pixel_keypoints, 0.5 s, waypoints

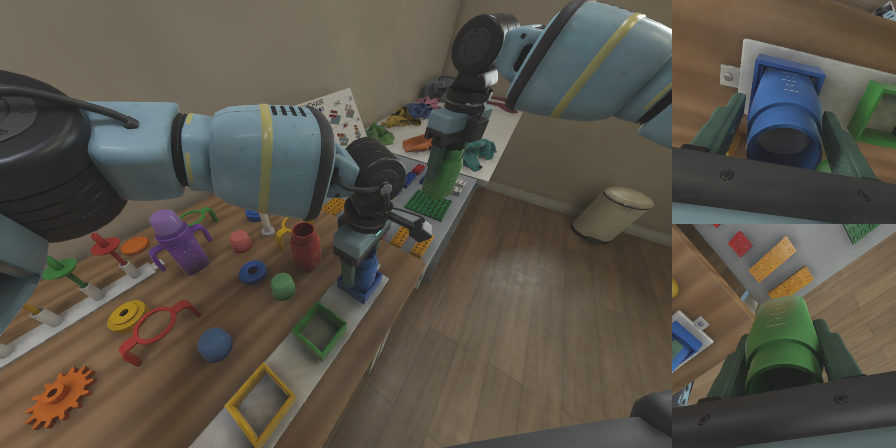R 226 -115 476, 2 73 68, 87 -35 35, 54. L 48 82 439, 0 73 68, -61 54 -58, 70. Base. Head -7 43. Camera 1290, 0 -73 -68

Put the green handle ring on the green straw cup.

R622321453589423463612410460 L497421384485534395509487420 B500500500
